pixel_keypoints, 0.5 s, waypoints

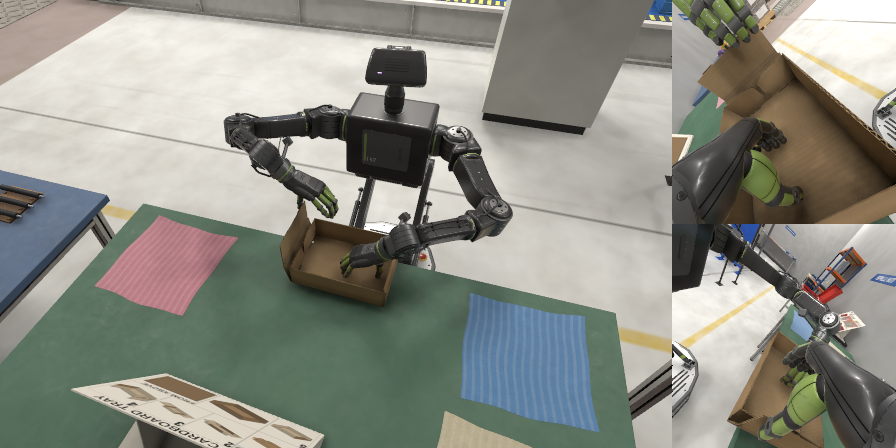R -51 -47 1225, 19 71 68, 93 9 -36, 93, tips 16 -12 123, 20 94 126, 4 97 125, -12 97 122, -27 94 107. L 80 137 1234, 1 68 73, 95 22 -23, 67, tips 15 -4 124, 21 -86 125, 4 -87 124, -13 -89 122, -27 -90 109. Base. Camera 1014, -2 -68 -73

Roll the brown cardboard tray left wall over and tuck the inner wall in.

R481431493479477486495480507t502556499i500479501m500489500r500497500l500500500 L528534509540578509514568508t500498500i500499501m500499501r500500500l500499500 B500500500
